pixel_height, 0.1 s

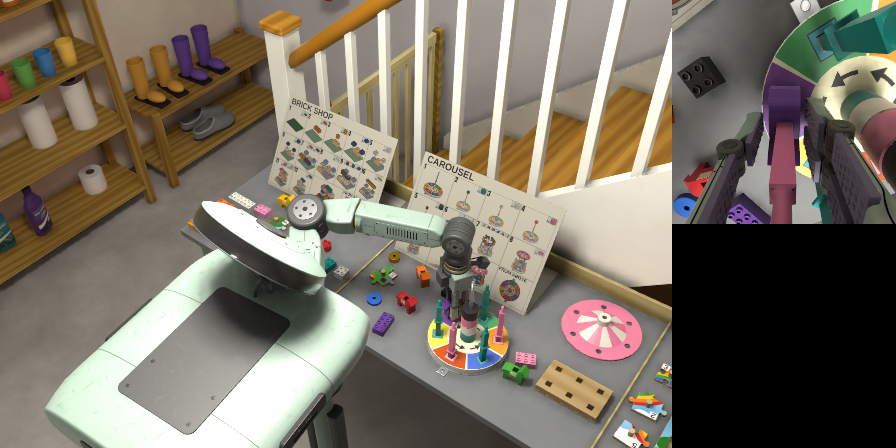R 215 1375 1187, 2 100 4, 32 3 -95, 35. Base. Camera 1448, -4 67 74, 100 6 0

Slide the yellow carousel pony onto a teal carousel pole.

R454301082
